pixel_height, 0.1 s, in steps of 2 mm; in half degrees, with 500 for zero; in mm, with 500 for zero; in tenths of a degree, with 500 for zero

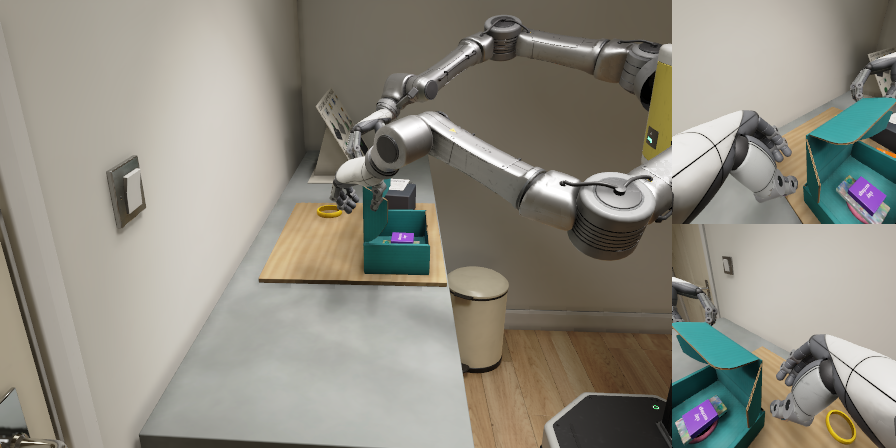R 75 400 1389, 4 88 -48, -97 -8 -24, 29, tips 15 28 134, 25 73 135, 6 74 135, -11 74 131. L 44 401 1099, 14 88 46, 90 8 -44, 29, tips 15 -28 134, 24 -73 135, 7 -73 135, -11 -74 131. Base. Camera 1449, -1 38 93, 100 3 0

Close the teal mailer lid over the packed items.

R370162524t500499499i500500500m500500500r500500500 L363201525500500500501t500500500i500500500m500500500r500500500
